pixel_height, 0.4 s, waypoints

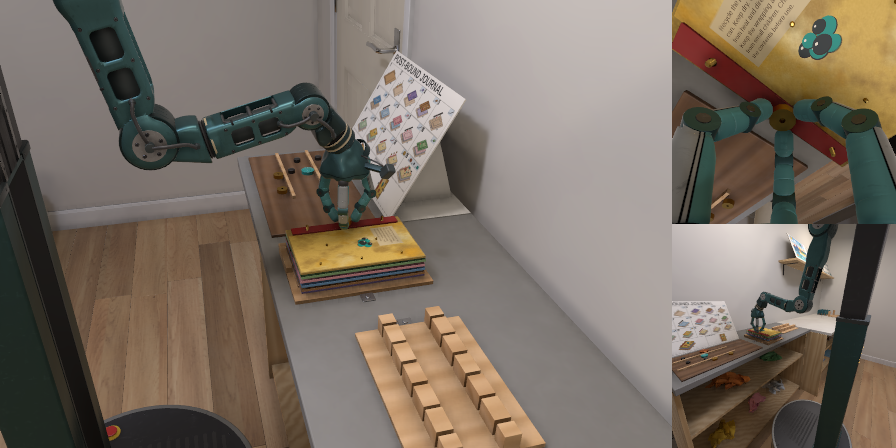R 16 553 1006, 0 100 0, -91 0 -42, 24, tips 0 -21 152, 16 9 152, -18 10 152. Base. Camera 630, 0 49 87, 100 0 0

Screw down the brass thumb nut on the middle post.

R344217076500499500508t500496500i505503500m497502500 B500500500
